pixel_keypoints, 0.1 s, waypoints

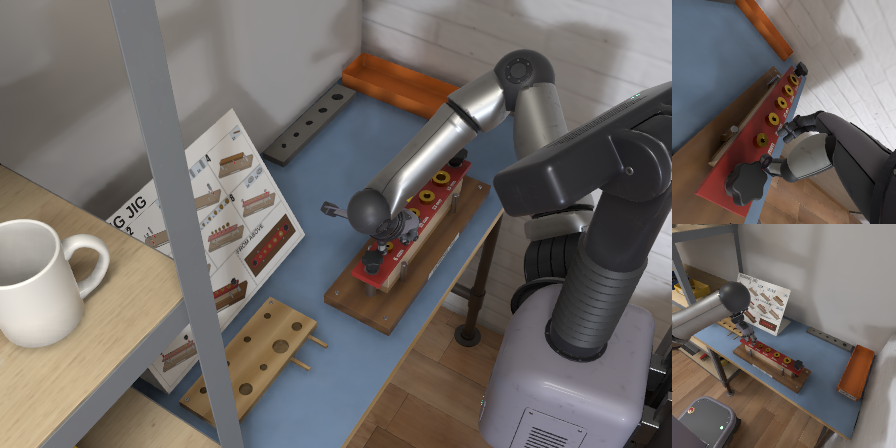R 103 39 1301, -1 67 74, 65 -56 52, 36, tips 20 20 103, 20 69 105, 5 69 105, -8 34 55. Base. Camera 1113, 0 -67 -74

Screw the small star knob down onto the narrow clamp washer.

R544474489532563485548526494t487489501i501500500m500500500r500500500 B500500500
